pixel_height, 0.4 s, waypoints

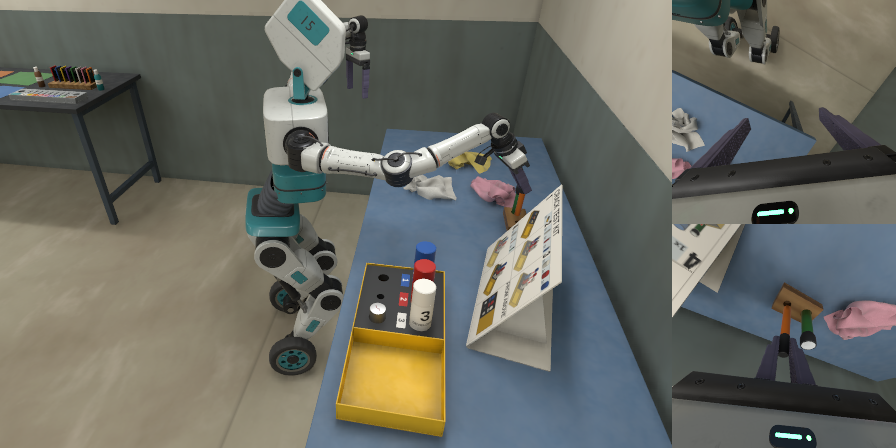R 583 728 1247, 53 84 10, -19 0 98, 18. L 81 630 1903, 0 100 0, -42 0 91, 128. Base. Camera 888, -1 57 82, 100 1 0

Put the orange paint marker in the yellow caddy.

R480189170501515499494 L356089258 B500500500
